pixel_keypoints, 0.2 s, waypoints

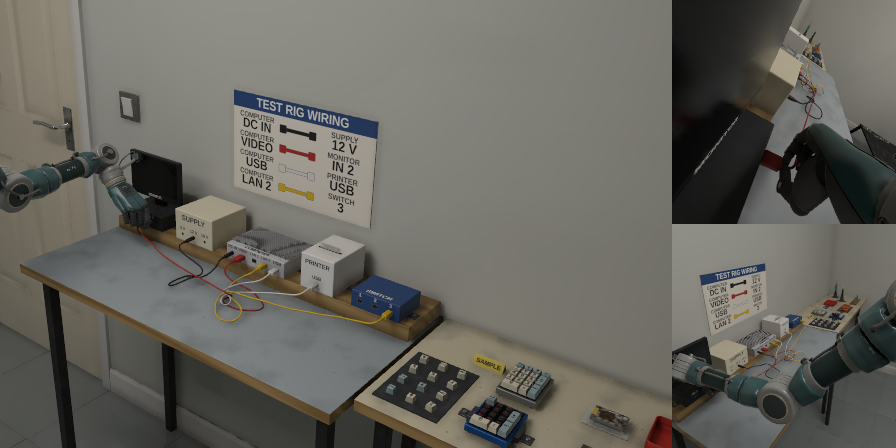R -556 14 2062, 3 89 46, 76 27 -59, 0, tips 16 41 107, 19 54 108, 6 45 63, -10 44 56, -22 42 51. Base. Camera 903, 5 -92 -39

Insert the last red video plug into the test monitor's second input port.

R302444505306500506312504503t507526476i507471474m500499501r500499501l500500500 B501500500
